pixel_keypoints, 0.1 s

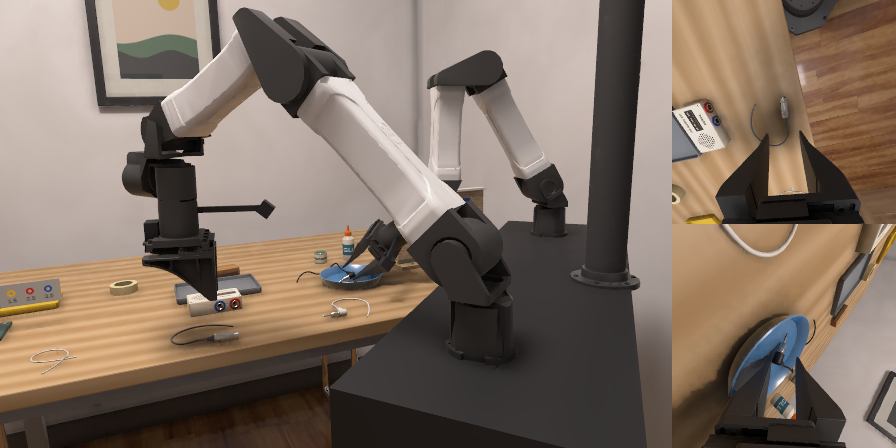R 35 100 1055, -66 52 54, -66 -75 -8, 32. L -193 102 768, 0 98 21, 20 20 -96, 40. Camera 1082, -4 -98 -18

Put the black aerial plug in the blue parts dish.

R556526500524581500508555500 L373483500376605500378586500
